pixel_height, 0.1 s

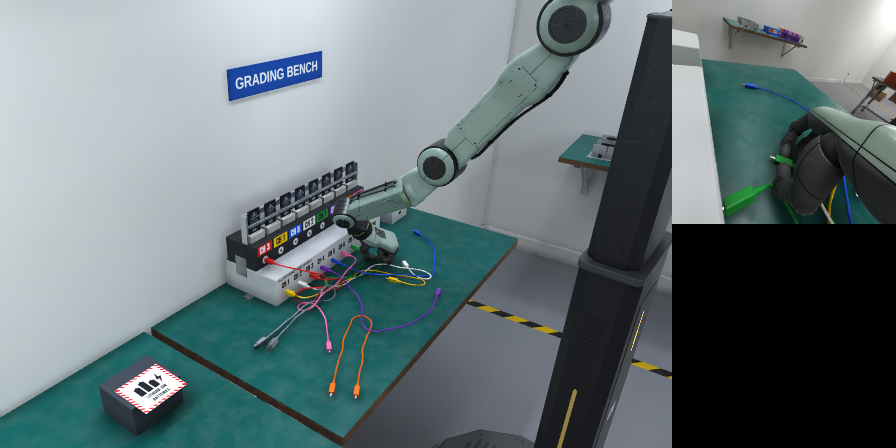R 150 863 1478, -3 96 29, 99 -1 12, 0, tips 22 39 127, 29 64 130, 8 53 77, -13 50 68. Base. Camera 860, 1 45 90, 100 -2 0

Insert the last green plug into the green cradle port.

R380259001500500499499t501516494i499488493m500500500r500500500 B500500500
